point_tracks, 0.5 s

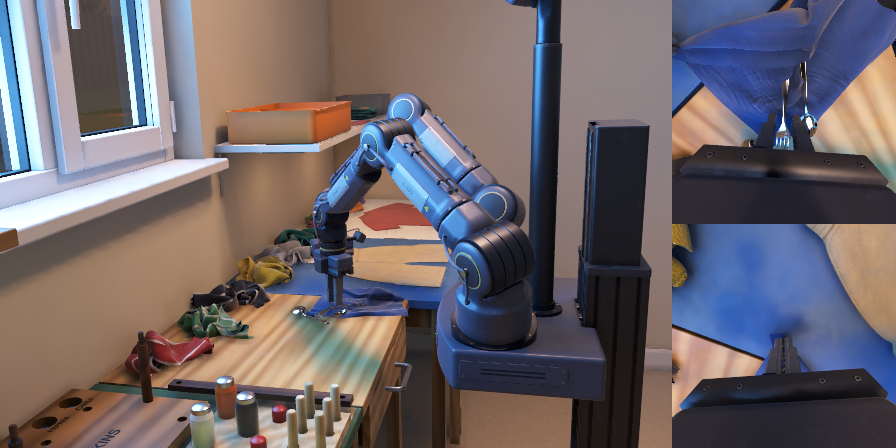R -8 158 1821, 4 97 23, 96 -10 25, 2. L -3 187 1657, 4 97 23, 54 17 -82, 22. Base. Camera 1353, -4 -97 -23
0: (330.3, 238.0, 1.794)
1: (328.4, 280.7, 1.818)
2: (336.0, 279.8, 1.824)
10: (331.9, 251.5, 1.630)
11: (338.3, 299.9, 1.640)
12: (329.3, 295.5, 1.674)
base: (0.000, 0.000, 0.000)

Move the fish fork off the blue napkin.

0: (330.3, 238.1, 1.794)
1: (328.7, 280.7, 1.818)
2: (335.7, 279.8, 1.823)
10: (331.8, 257.5, 1.633)
11: (338.2, 305.8, 1.643)
12: (329.2, 301.2, 1.678)
